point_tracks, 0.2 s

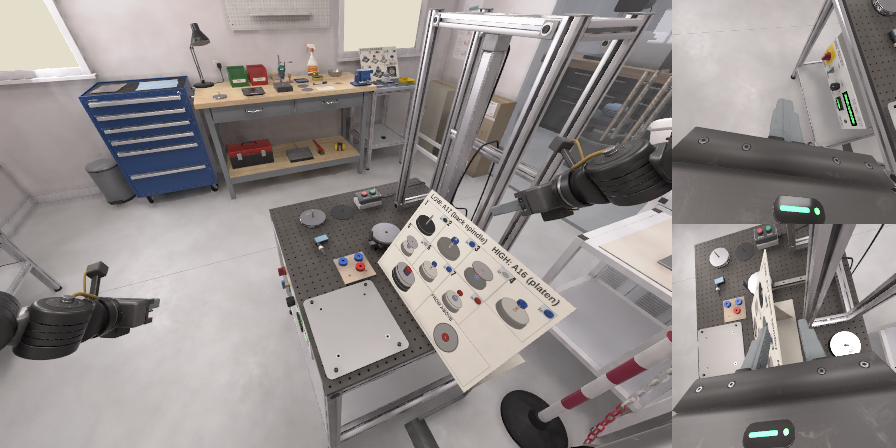R 378 -36 583, -25 18 95, 93 -25 29, 40. L -426 184 610, 2 13 99, 100 2 -2, 0. Base. Camera 1478, 0 -76 -65
0: (563.1, 190.6, 0.469)
1: (495.0, 210.0, 0.575)
2: (514.9, 203.8, 0.592)
10: (105.7, 313.4, 0.491)
11: (155.6, 302.6, 0.610)
12: (147.1, 302.3, 0.610)
base: (0.000, 0.000, 0.000)

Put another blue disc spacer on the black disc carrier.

0: (522.0, 193.8, 0.469)
1: (462.6, 212.2, 0.577)
2: (484.3, 206.8, 0.592)
10: (105.4, 313.5, 0.491)
11: (155.4, 302.6, 0.609)
12: (146.9, 302.4, 0.610)
